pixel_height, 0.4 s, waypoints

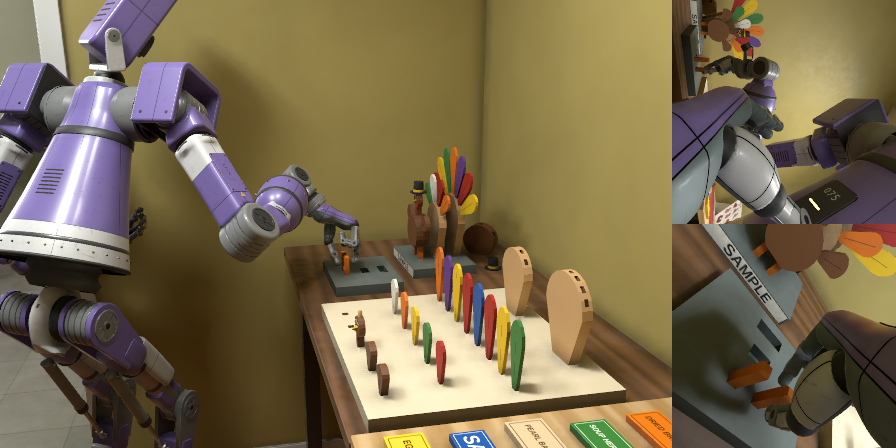R 12 521 1574, 12 93 -35, 98 -6 16, 13, tips 15 27 124, 15 65 126, 7 45 65, -10 42 59. L -540 404 1604, 21 -70 -69, -97 -4 -25, 96, tips 15 12 123, 21 -106 124, 4 -106 125, -13 -107 122. Base. Camera 583, -1 27 96, 100 3 0

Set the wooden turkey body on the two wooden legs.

R345253074500500500501t500499500i500501500m499499508r500499507 B500500500
